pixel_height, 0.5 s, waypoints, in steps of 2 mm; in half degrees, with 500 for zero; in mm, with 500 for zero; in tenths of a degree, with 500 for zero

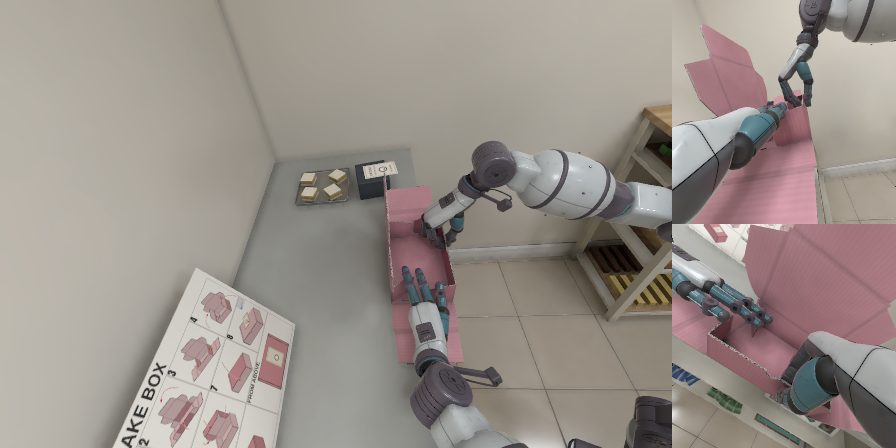R 183 693 585, 9 100 -1, -100 9 4, 0, tips 20 50 153, 26 67 154, 6 67 154. L 113 757 391, 19 85 49, 23 45 -87, 37, tips 72 -128 92, 38 -177 120, 8 -194 121. Base. Camera 1549, -12 69 71, 99 17 0

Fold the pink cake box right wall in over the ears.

R442241428500500500500t506536482i503477489m501489494 L422319388496503514494t500500500i500501500m496510512 B500500500
